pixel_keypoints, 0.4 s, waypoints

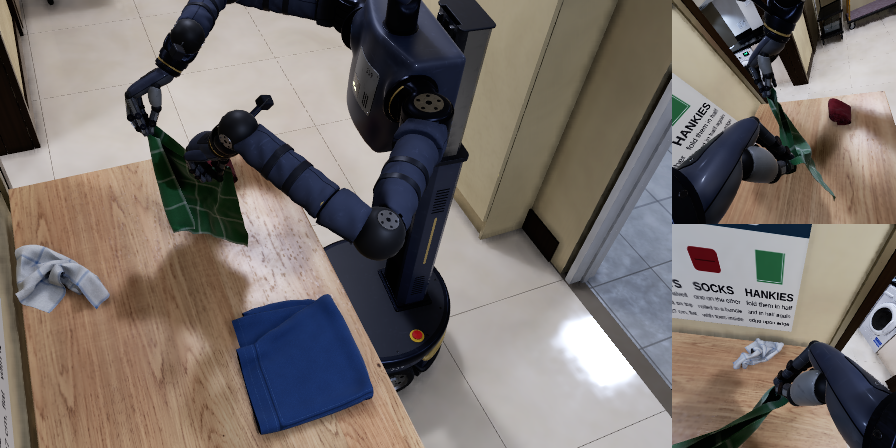R -416 -208 1439, 2 95 32, -99 7 -15, 0, tips 14 42 125, 21 50 126, 5 52 127, -13 47 122, -28 49 109. L -249 -115 1369, 2 56 83, 84 44 -32, 0, tips 14 -40 125, 21 -50 126, 5 -51 126, -13 -47 122, -27 -49 110. Base. Camera 2046, 6 -67 -74

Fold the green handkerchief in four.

R309262493319345493309346493t506533482i497481491m499489494l500500500 L370349487385411487377405488t505464482i498520491m500511494r500500500l500500500 B500500501
